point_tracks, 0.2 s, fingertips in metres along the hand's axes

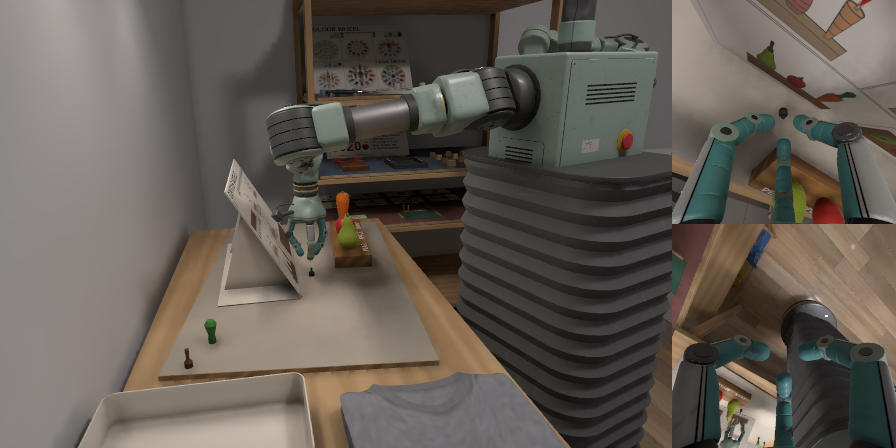R 566 -285 1394, 3 95 31, 30 29 -91, 35, tips 0 -26 132, 22 13 132, -22 13 133. L -69 70 1191, 3 95 31, -95 -7 29, 26, tips 0 21 146, 18 -10 147, -18 -11 146. Base. Camera 1306, -3 -95 -30
0: (529.6, 84.7, 1.357)
1: (519.5, 125.9, 1.419)
2: (532.0, 127.8, 1.369)
3 thumb: (0.000, -0.026, 0.132)
4 index: (0.022, 0.013, 0.132)
5 middle: (-0.022, 0.013, 0.133)
10: (305.6, 205.1, 1.154)
11: (299.4, 249.9, 1.198)
12: (316.4, 251.5, 1.184)
13 thumb: (0.000, 0.021, 0.146)
14 index: (0.018, -0.010, 0.147)
15 middle: (-0.018, -0.011, 0.146)
base: (0.000, 0.000, 0.000)

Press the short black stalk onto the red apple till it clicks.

0: (529.5, 84.8, 1.357)
1: (519.5, 125.9, 1.419)
2: (531.8, 127.8, 1.369)
3 thumb: (0.000, -0.025, 0.132)
4 index: (0.023, 0.012, 0.132)
10: (306.5, 209.7, 1.160)
11: (300.3, 254.1, 1.204)
12: (317.2, 255.7, 1.190)
14 index: (0.018, -0.011, 0.147)
15 middle: (-0.019, -0.011, 0.147)
